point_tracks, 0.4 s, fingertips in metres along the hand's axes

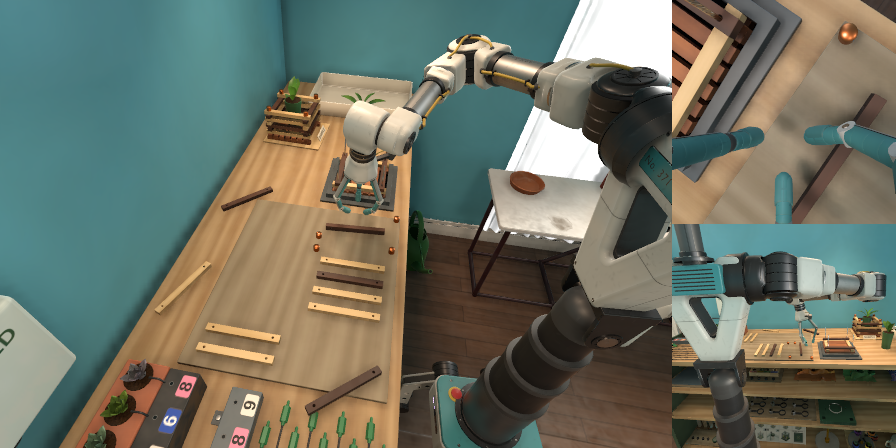R 58 -48 981, -1 54 84, -10 84 -53, 39, tips 0 -26 200, 23 13 200, -23 13 200. Base. Camera 721, 3 -70 -71
0: (359.2, 177.1, 0.880)
1: (357.2, 196.8, 0.997)
2: (355.6, 214.4, 0.966)
3 thumb: (0.000, -0.026, 0.200)
4 index: (0.023, 0.013, 0.200)
5 middle: (-0.023, 0.013, 0.200)
base: (0.000, 0.000, 0.000)

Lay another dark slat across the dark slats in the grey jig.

0: (359.2, 176.9, 0.881)
1: (357.4, 195.2, 1.000)
2: (355.7, 214.8, 0.966)
3 thumb: (0.000, -0.034, 0.201)
4 index: (0.029, 0.017, 0.201)
5 middle: (-0.029, 0.017, 0.201)
